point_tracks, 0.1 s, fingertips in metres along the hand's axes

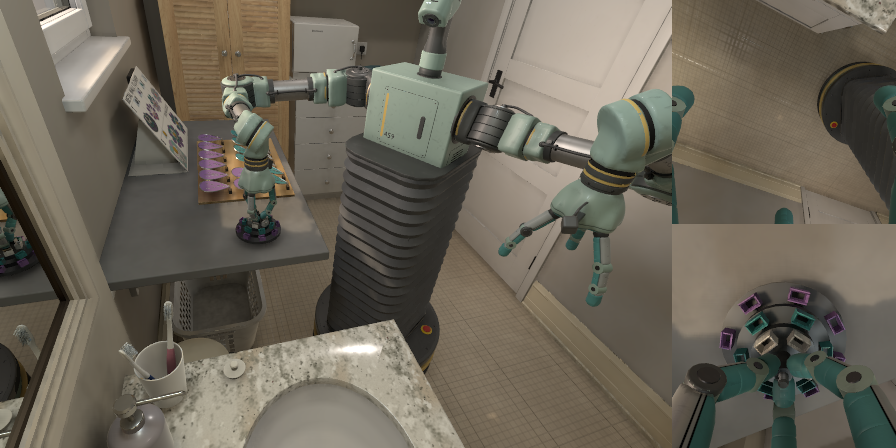R -218 -26 1001, -10 81 58, 75 44 -49, 7, tips 0 -12 146, 10 6 146, -9 5 146. L 372 64 607, -9 81 58, -95 -24 19, 142, tips 0 82 147, 71 -41 147, -71 -41 147. Base. Camera 645, 9 -81 -58
0: (255.7, 175.5, 0.931)
1: (254.0, 211.6, 1.007)
2: (260.2, 215.7, 0.994)
3 thumb: (0.000, -0.012, 0.146)
4 index: (0.010, 0.006, 0.146)
5 middle: (-0.009, 0.005, 0.146)
10: (590.4, 200.9, 0.537)
11: (505.0, 248.7, 0.622)
12: (607.4, 273.7, 0.591)
13 thumb: (0.000, 0.082, 0.147)
14 index: (0.071, -0.041, 0.147)
15 middle: (-0.071, -0.041, 0.147)
base: (0.000, 0.000, 0.000)

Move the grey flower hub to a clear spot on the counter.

0: (267.1, 177.4, 0.937)
1: (262.2, 211.6, 1.018)
2: (273.6, 218.9, 0.994)
3 thumb: (0.000, 0.015, 0.128)
4 index: (-0.023, -0.013, 0.116)
5 middle: (0.022, -0.014, 0.117)
10: (590.6, 200.7, 0.538)
11: (505.2, 248.5, 0.622)
12: (607.5, 273.5, 0.592)
